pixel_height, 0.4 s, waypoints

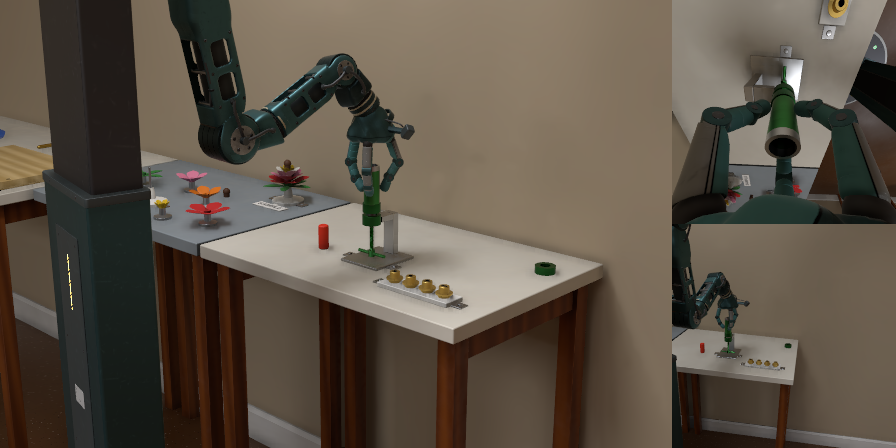R 66 503 2004, 0 100 0, -95 0 -32, 32, tips 0 -27 153, 20 11 153, -20 11 153. Base. Camera 663, 0 28 96, 100 1 0

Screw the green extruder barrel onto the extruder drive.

R370185159500597501479t500523490i471484481m527484482 B500500500
